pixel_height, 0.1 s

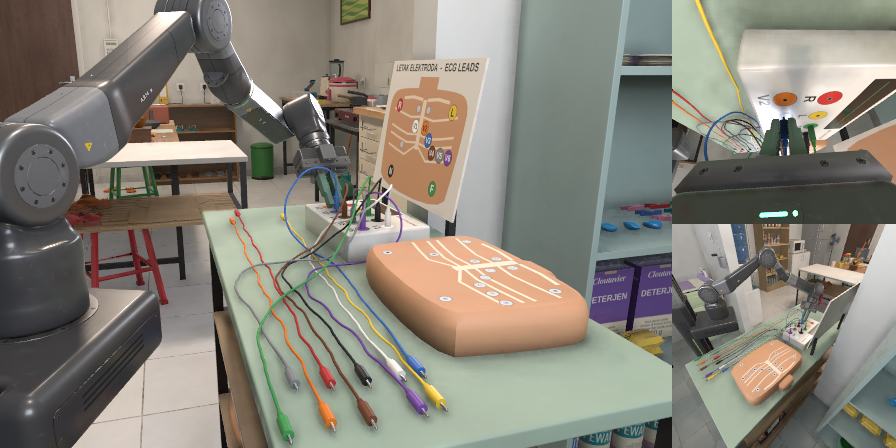R -3 264 1152, 30 76 -58, 89 0 45, 11. Camera 342, 0 26 96, 100 0 0

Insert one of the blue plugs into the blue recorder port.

R334201076500500500515
